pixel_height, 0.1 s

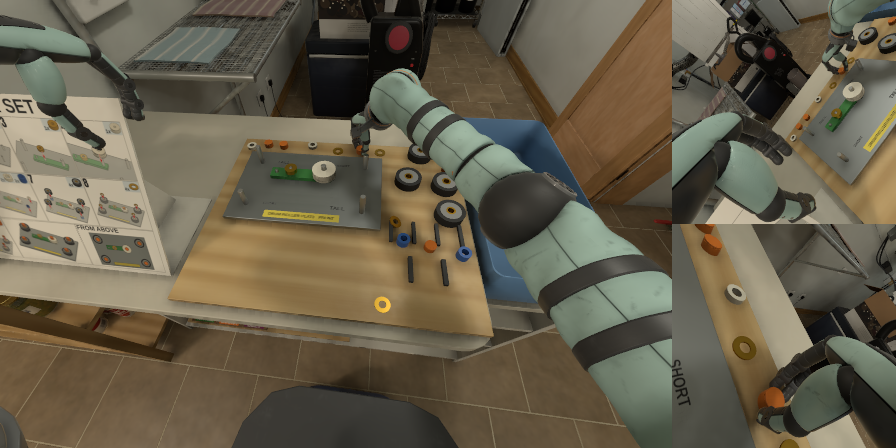R 50 420 528, 0 100 0, -39 0 92, 17, tips 13 21 105, 18 52 106, 3 49 106. L -256 165 258, 0 100 0, -30 0 -96, 42, tips 12 -12 104, 17 -66 105, 3 -67 105. Base. Head 7 42. Camera 446, -2 82 57, 100 3 0

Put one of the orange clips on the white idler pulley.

R359146026500500500485t500504499i500497499m500500499 L114123281500500500501t500500500i500501500 B500500500
